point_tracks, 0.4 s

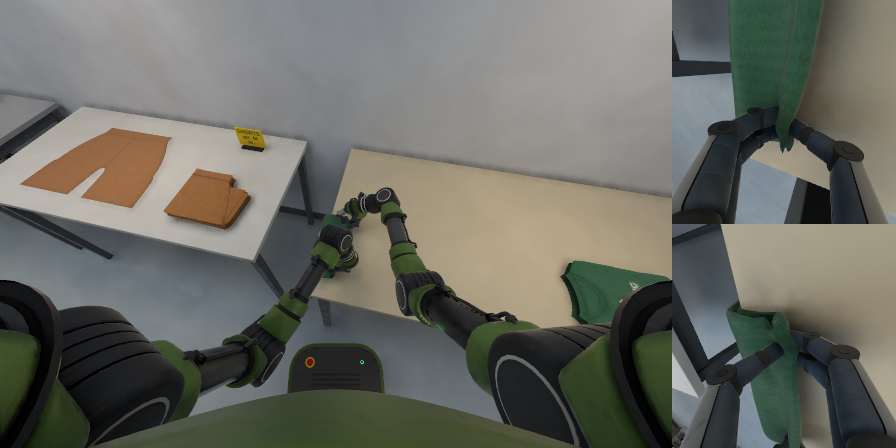R 39 -7 988, -33 43 84, 92 36 18, 0, tips 0 -8 142, 12 9 145, -12 9 145. L -10 165 879, -34 43 84, 91 36 18, 2, tips 0 9 142, 12 -10 145, -12 -10 145. Base. Head 0 57. Camera 1661, 0 -54 -84
0: (355.9, 207.4, 0.888)
1: (342.1, 220.5, 0.986)
2: (346.5, 222.2, 0.990)
3: (0.000, -0.008, 0.142)
4: (0.012, 0.009, 0.145)
5: (-0.012, 0.009, 0.145)
10: (344.1, 257.1, 0.778)
11: (334.9, 268.1, 0.881)
12: (329.5, 266.1, 0.877)
13: (0.000, 0.009, 0.142)
14: (0.012, -0.010, 0.145)
15: (-0.012, -0.010, 0.145)
base: (0.000, 0.000, 0.000)
head: (0.001, 1.002)

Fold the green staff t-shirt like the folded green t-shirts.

0: (370.5, 210.0, 0.881)
1: (355.3, 223.0, 0.980)
2: (359.6, 224.7, 0.983)
3: (0.000, 0.014, 0.129)
4: (0.012, -0.009, 0.136)
5: (-0.012, -0.009, 0.136)
10: (360.6, 260.6, 0.771)
11: (349.5, 271.2, 0.873)
12: (344.6, 269.4, 0.870)
13: (0.000, -0.013, 0.129)
14: (0.012, 0.009, 0.136)
15: (-0.012, 0.009, 0.136)
head: (-0.001, 1.003)
